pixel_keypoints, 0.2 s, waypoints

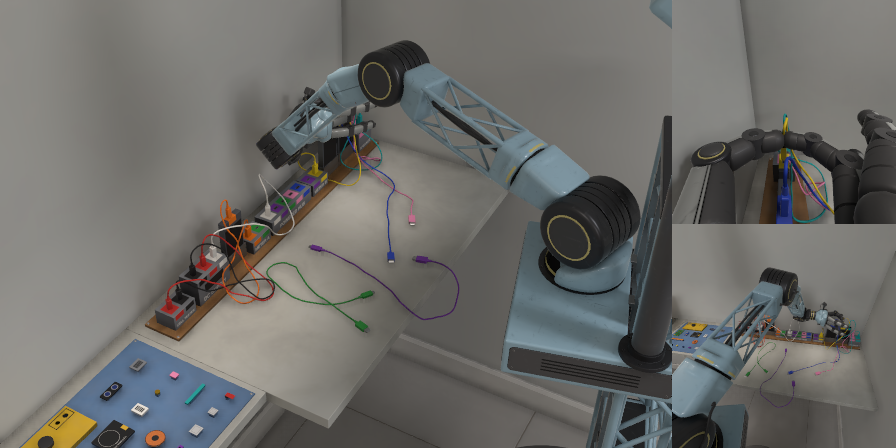R 3 -318 2493, 51 -48 71, 86 35 -38, 0, tips 0 -12 158, 30 103 172, 0 8 161, -30 102 172. Base. Camera 2290, -2 -79 -61

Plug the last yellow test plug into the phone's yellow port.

R477347502t500510494i500496502m500483489r500496502 B500500500
